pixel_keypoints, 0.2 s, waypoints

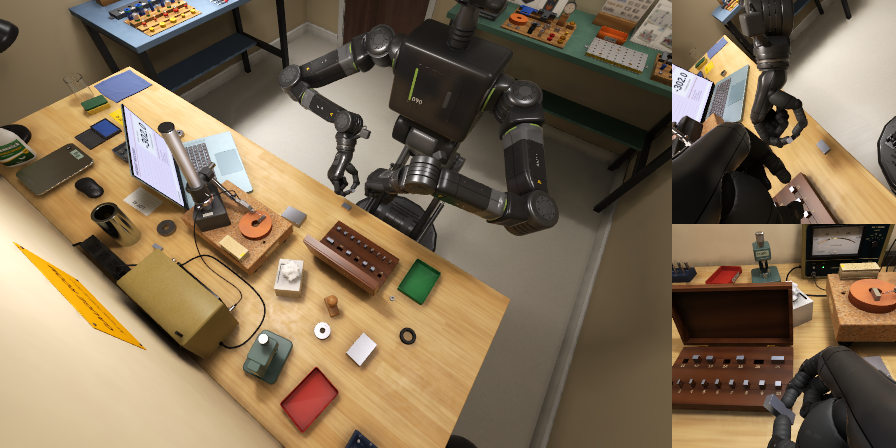R 50 -102 1036, 42 78 46, -77 58 -27, 1, tips 17 34 106, 18 56 108, 6 44 66, -10 41 59, -22 41 53. L 131 -78 907, 0 53 85, 68 62 -39, 10, tips 15 -29 124, 15 -64 125, 7 -43 74, -10 -40 66, -22 -39 60. Base. Camera 1712, 4 -54 -84

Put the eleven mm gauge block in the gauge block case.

R501408500520453482517455485t500503498i500497499m500500500r500500500l500500500 L550416500t500500500i500500500m500500500r500500499l500500500 B500500500
